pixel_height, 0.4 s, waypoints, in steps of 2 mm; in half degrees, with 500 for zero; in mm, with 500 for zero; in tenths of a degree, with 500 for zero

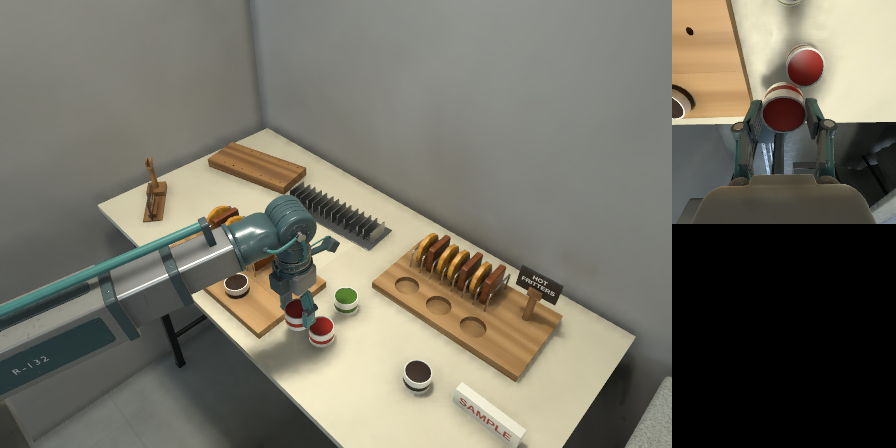R -75 765 633, 1 100 0, 72 0 -69, 51. Base. Camera 1636, 0 65 76, 100 0 0

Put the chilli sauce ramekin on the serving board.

R237265438501500501494 B500500500
